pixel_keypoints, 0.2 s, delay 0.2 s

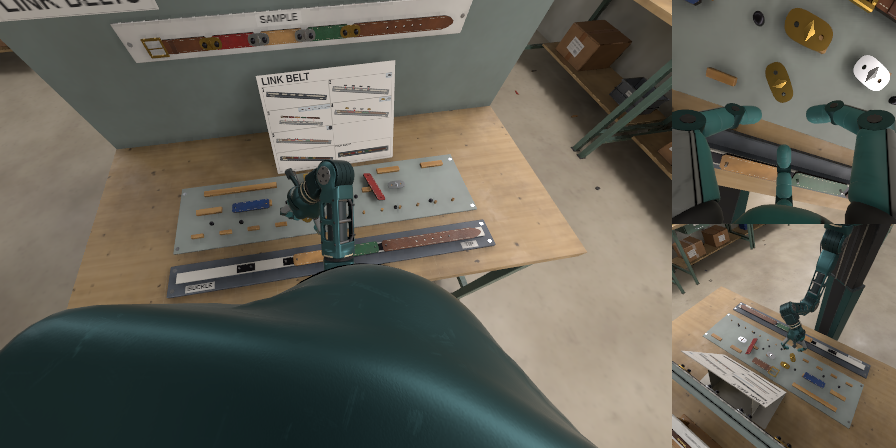R -76 -19 758, -2 36 93, 100 -3 3, 57, tips 0 -37 141, 32 18 141, -32 18 142. Base. Head 19 62. Camera 713, 0 -46 -89

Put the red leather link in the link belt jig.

R471422559460451553485440562t500500500i500500500m500500500 B500500500 E499500
